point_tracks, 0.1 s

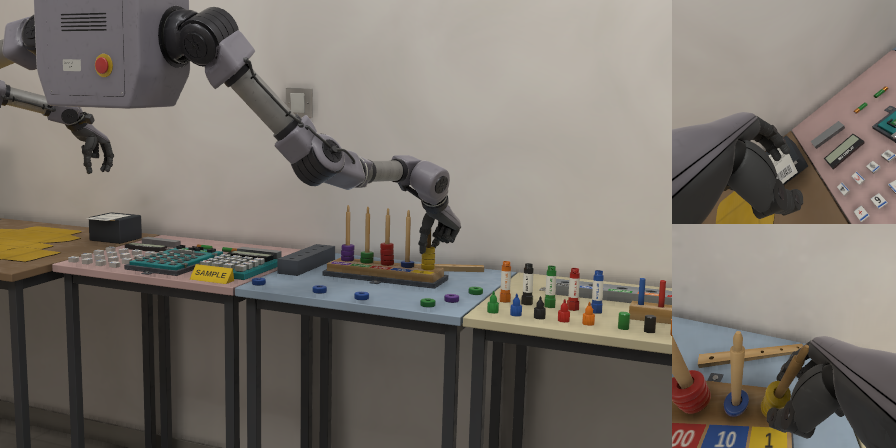R 238 60 2262, -25 91 33, 70 -6 72, 22, tips 15 21 124, 23 71 126, 5 45 62, -12 43 55, -28 40 51. L -686 -161 2572, -1 99 17, -47 14 -87, 48, tips 15 -15 124, 23 -78 125, 5 -78 125, -11 -40 66, -27 -38 59. Base. Camera 526, 1 -99 -17
0: (442.7, 203.1, 2.223)
1: (423.7, 247.3, 2.247)
2: (434.0, 245.9, 2.277)
3: (0.015, 0.021, 0.124)
4: (0.023, 0.071, 0.126)
5: (0.005, 0.045, 0.062)
6: (-0.012, 0.043, 0.055)
7: (-0.028, 0.040, 0.051)
10: (95.3, 125.3, 2.552)
11: (88.3, 168.2, 2.542)
12: (104.9, 166.1, 2.601)
13: (0.015, -0.015, 0.124)
14: (0.023, -0.078, 0.125)
15: (0.005, -0.078, 0.125)
16: (-0.011, -0.040, 0.066)
17: (-0.027, -0.038, 0.059)
base: (0.000, 0.000, 0.000)

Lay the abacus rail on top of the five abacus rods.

0: (446.3, 199.5, 2.215)
1: (426.2, 244.0, 2.236)
2: (438.5, 242.4, 2.272)
3: (0.015, 0.014, 0.124)
4: (0.024, 0.078, 0.126)
5: (0.005, 0.044, 0.068)
6: (-0.012, 0.042, 0.060)
7: (-0.028, 0.039, 0.055)
